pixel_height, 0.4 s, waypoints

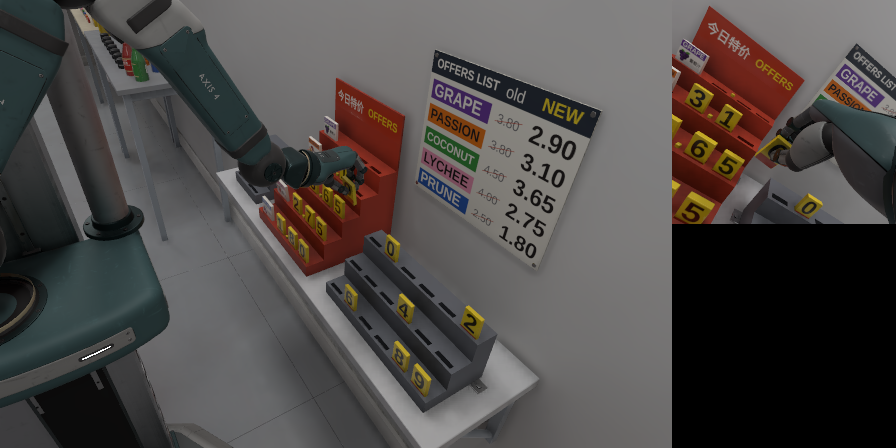R 37 463 756, 33 87 37, 76 -48 43, 4, tips 15 36 124, 24 55 126, 6 56 125. Base. Camera 688, 1 60 80, 100 -2 0

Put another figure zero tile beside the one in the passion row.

R348185225500500500496t501512497i498495498m500495498 B454500500
